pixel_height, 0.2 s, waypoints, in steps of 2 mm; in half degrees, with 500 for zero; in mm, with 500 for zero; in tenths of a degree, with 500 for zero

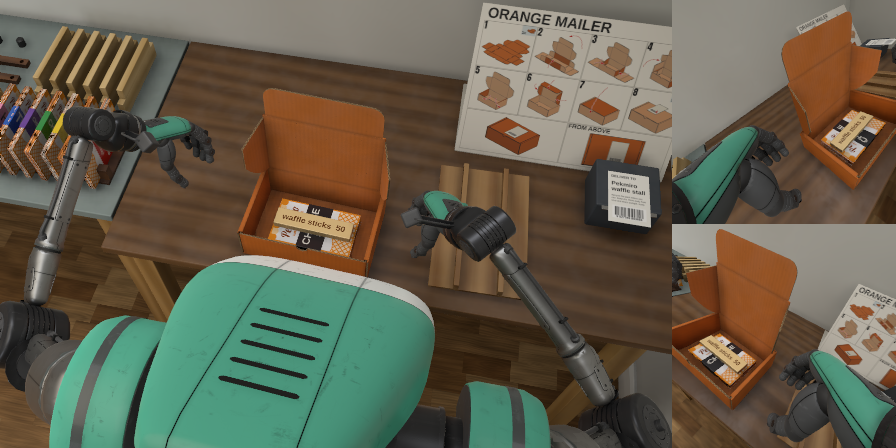R 129 982 576, -32 95 0, 3 1 100, 48, tips 14 15 124, 21 78 125, 4 79 125, -13 79 122, -27 81 109. L -258 973 710, 27 95 -17, -56 1 -83, 49, tips 15 -15 125, 21 -79 125, 4 -79 125, -13 -79 122, -27 -81 109. Base. Camera 1890, 0 85 52, 100 1 0

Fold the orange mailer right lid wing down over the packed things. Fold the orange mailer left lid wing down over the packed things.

R424223460500493517499t500501500i500500500m500499500r500499500l500500500 L195166461490498487501t500500500i500500500m500500500r500500500l500500500 B500500500
